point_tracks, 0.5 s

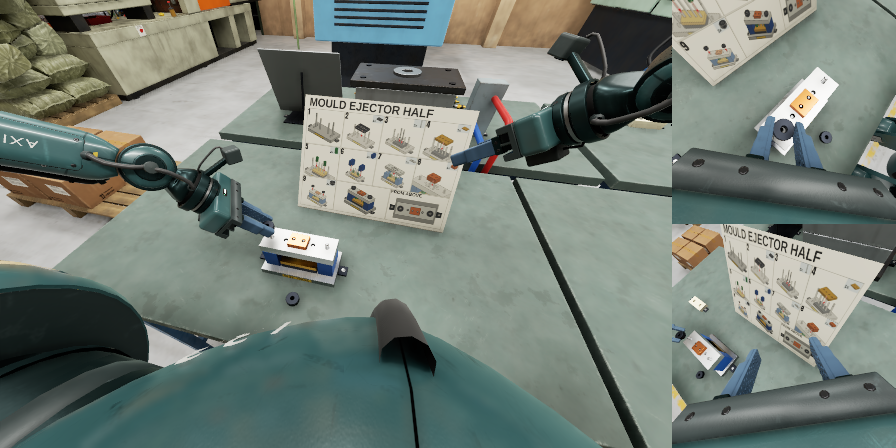R 242 -126 394, -39 3 92, 84 -40 37, 68. L -145 2 463, 59 39 71, 30 71 -64, 26. Base. Head 13 48. Camera 1337, 0 -66 -75
0: (563.1, 120.4, 0.283)
1: (456.6, 158.7, 0.378)
2: (487.3, 144.6, 0.410)
10: (207.8, 196.4, 0.378)
11: (266.3, 232.4, 0.449)
12: (264.0, 216.4, 0.478)
base: (0.000, 0.000, 0.000)
head: (0.221, 0.846)

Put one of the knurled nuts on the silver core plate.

0: (563.0, 120.3, 0.283)
1: (456.5, 158.7, 0.378)
2: (487.3, 144.6, 0.410)
10: (213.9, 203.3, 0.393)
11: (268.8, 232.3, 0.472)
12: (267.8, 225.5, 0.485)
